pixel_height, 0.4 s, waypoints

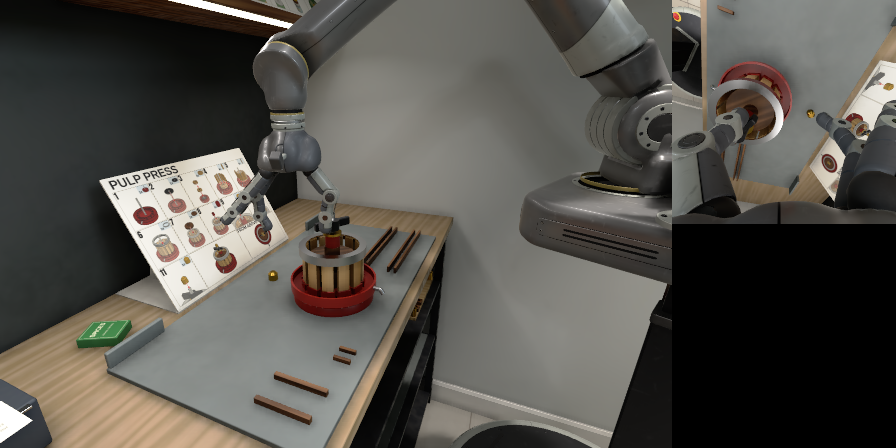R -85 246 669, 0 100 0, -99 0 17, 93, tips 0 -61 175, 30 125 157, 0 56 178, -30 125 157. Base. Camera 429, -1 35 94, 100 2 0

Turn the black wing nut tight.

R297212182499500501499t500503500i500499500m500501500r500500500 B500500500
